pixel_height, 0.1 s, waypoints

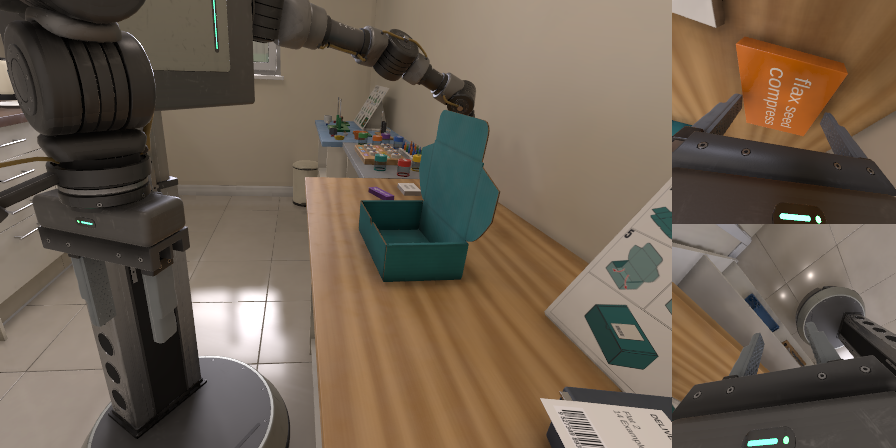R -181 225 287, 0 100 0, -96 0 28, 60. L 381 327 1079, -2 93 -36, 99 8 14, 110. Base. Camera 366, 2 39 92, 100 -5 0

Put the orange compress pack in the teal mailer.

R130317141500499500500 L454191036502500499500 B500500500
